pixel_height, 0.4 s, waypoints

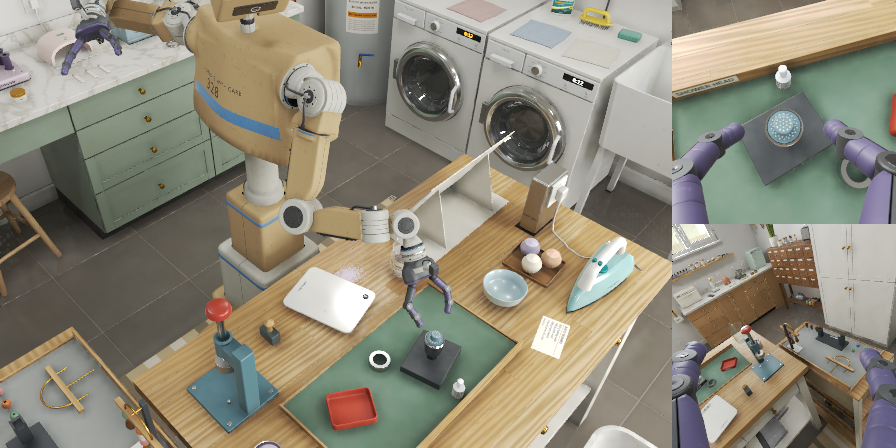R -589 773 1441, 17 27 -95, -94 33 -7, 126, tips 0 -74 146, 0 74 147. L 255 1215 1016, 32 78 -54, -86 0 -51, 67, tips 0 42 146, 0 -42 146. Base. Camera 1392, 1 67 74, 100 -2 0

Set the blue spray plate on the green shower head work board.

R090060619500500500500 L433318166500500500490t500495500i500505500 B500500500
